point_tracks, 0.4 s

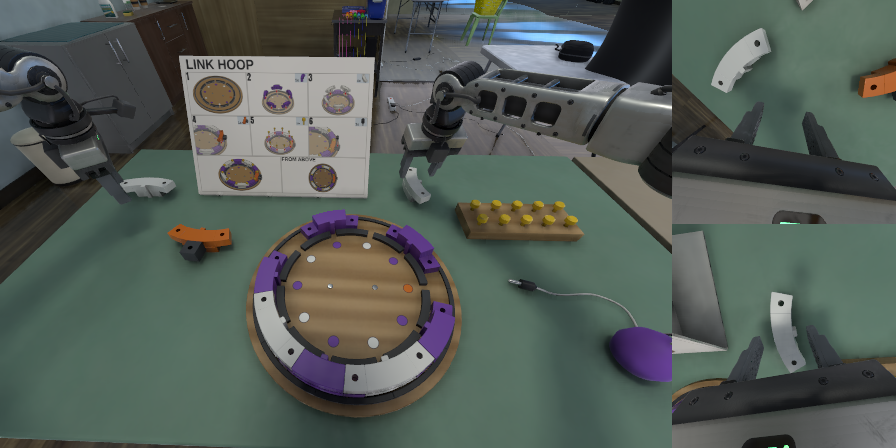R 192 -125 595, -3 47 88, 99 -7 7, 60. L -433 -73 503, -8 60 79, 61 66 -44, 54. Base. Head 2 47. Camera 417, 0 -68 -73
0: (436.3, 129.3, 0.489)
1: (400.1, 171.1, 0.592)
2: (433.1, 169.1, 0.598)
10: (72.9, 133.1, 0.408)
11: (121.8, 198.0, 0.487)
12: (113.2, 175.7, 0.519)
base: (0.000, 0.000, 0.000)
head: (0.030, 0.822)

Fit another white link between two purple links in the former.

0: (436.2, 129.2, 0.489)
1: (400.1, 171.0, 0.592)
2: (433.0, 169.0, 0.598)
10: (89.6, 125.3, 0.474)
11: (126.8, 182.2, 0.559)
12: (137.8, 157.8, 0.596)
head: (0.028, 0.821)
